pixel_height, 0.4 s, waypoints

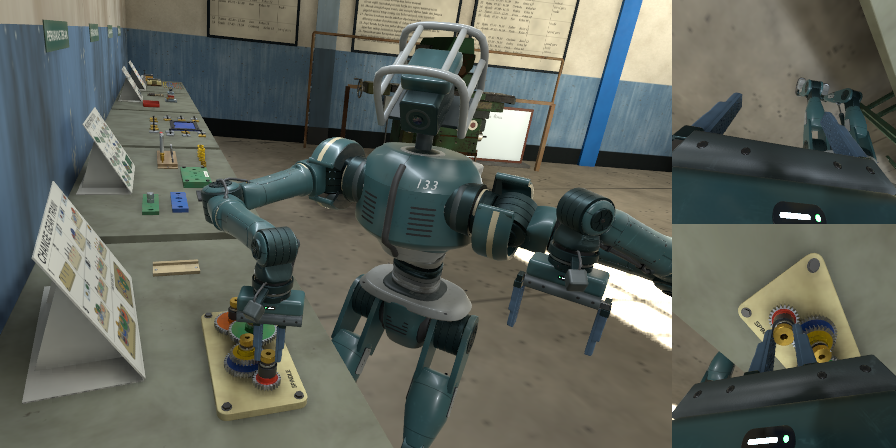R -70 523 727, 0 100 0, -100 0 0, 25. L 391 399 676, 1 100 1, -83 0 56, 110. Base. Camera 607, 3 34 94, 100 -10 0

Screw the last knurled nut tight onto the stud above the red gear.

R267352085500606500490 L549331208499500501500 B500500500
